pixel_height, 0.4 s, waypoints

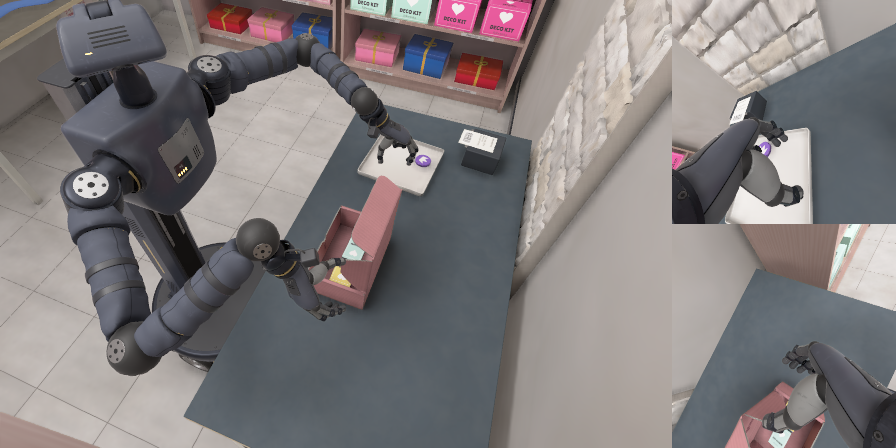R 14 736 399, 68 56 47, -4 67 -74, 81, tips 15 -1 124, 21 95 125, 4 95 125, -13 94 122, -28 95 107. L 188 867 901, 0 100 -5, -100 0 -1, 69, tips 15 -5 124, 24 -89 125, 7 -89 125, -10 -41 66, -21 -39 60. Base. Camera 987, 1 80 60, 100 -1 0

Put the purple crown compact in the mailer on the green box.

R338284251500500500499t500500500i500499500m500500500r500499500l500500500 L425140112505469498499t500500500i500500500m500500500r500500499l500500500
